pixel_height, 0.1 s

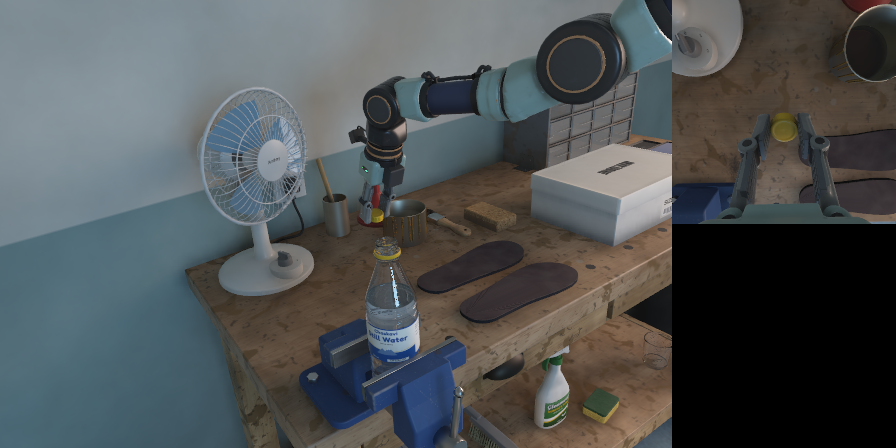R 33 399 908, -16 95 27, 86 0 51, 31. Camera 544, -5 42 91, 99 11 0

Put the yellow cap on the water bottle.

R373202163500500500498
